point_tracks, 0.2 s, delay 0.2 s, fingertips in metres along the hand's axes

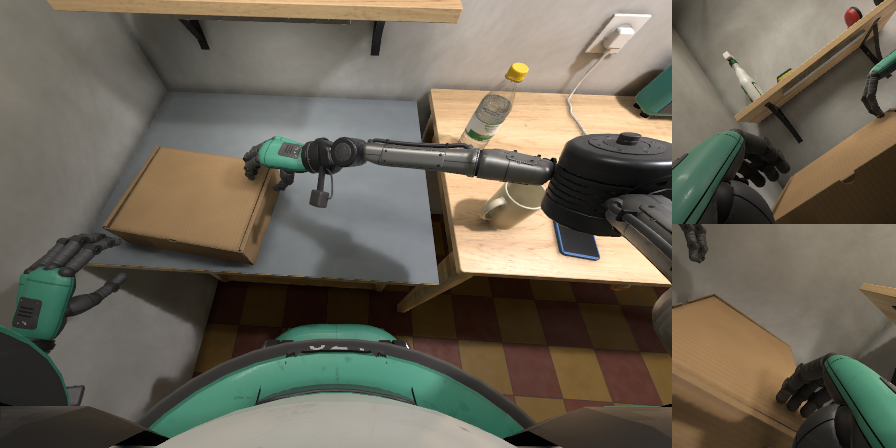R -157 -97 568, -47 31 82, -84 -43 -32, 42, tips 15 18 125, 21 75 125, 4 75 126, -12 76 122, -28 78 109. L -392 66 451, 13 -38 92, -11 91 39, 58, tips 15 -10 124, 21 -83 125, 4 -83 125, -12 -84 121, -27 -86 110. Base. Head 0 55. Camera 545, 0 -46 -89
0: (280.3, 149.8, 0.469)
1: (277.1, 186.2, 0.578)
2: (251.1, 172.5, 0.558)
3 thumb: (0.015, 0.018, 0.125)
4 index: (0.021, 0.075, 0.125)
5 middle: (0.004, 0.075, 0.126)
6 ring: (-0.012, 0.076, 0.122)
7 little: (-0.028, 0.078, 0.109)
10: (30.0, 306.4, 0.340)
11: (118.1, 278.7, 0.466)
12: (107.9, 240.9, 0.435)
13 thumb: (0.015, -0.010, 0.124)
14 index: (0.021, -0.083, 0.125)
15 middle: (0.004, -0.083, 0.125)
16 ring: (-0.012, -0.084, 0.121)
17 little: (-0.027, -0.086, 0.110)
base: (0.000, 0.000, 0.000)
head: (0.001, 0.959)

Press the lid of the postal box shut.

0: (274.8, 149.8, 0.469)
1: (272.5, 186.2, 0.578)
2: (246.4, 172.5, 0.558)
3 thumb: (0.015, 0.019, 0.125)
10: (30.0, 306.4, 0.340)
11: (118.1, 278.8, 0.466)
12: (107.8, 240.9, 0.435)
